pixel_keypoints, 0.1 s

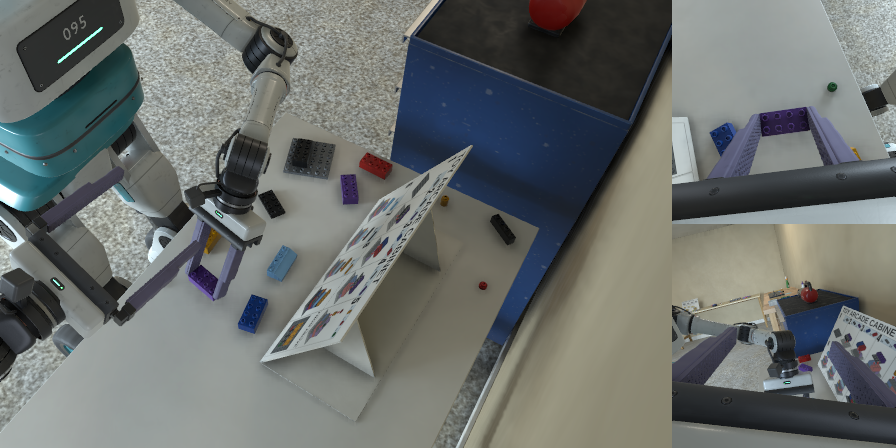R -241 -13 850, 59 -60 53, 72 69 -1, 128. L -231 98 1156, -35 79 50, -75 -55 35, 63. Base. Camera 1824, 4 -57 -82

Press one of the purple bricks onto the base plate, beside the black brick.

R244572500 L388501500357563498384599501
